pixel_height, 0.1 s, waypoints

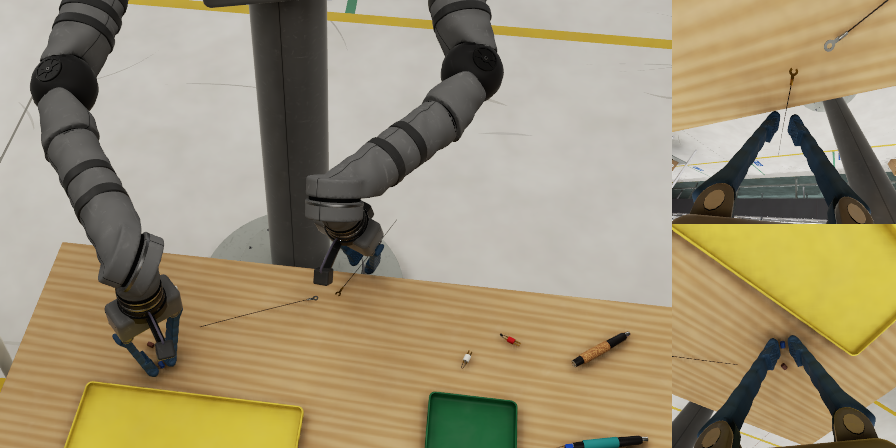R -274 1240 772, 0 100 0, -80 0 -59, 14. L 43 1249 973, 19 94 28, -82 0 57, 14. Camera 1253, 0 77 64, 100 0 0

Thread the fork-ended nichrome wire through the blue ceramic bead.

R158360011500499500494 L363259004500498500486
